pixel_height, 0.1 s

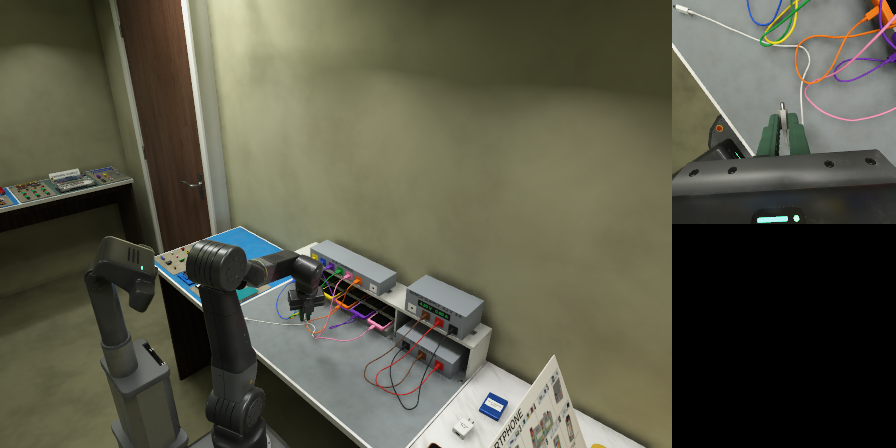R -94 870 1116, -9 96 26, 96 1 28, 10. Base. Camera 1013, 0 43 90, 100 -1 0

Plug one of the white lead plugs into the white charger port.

R318308158500529499490 B500500500
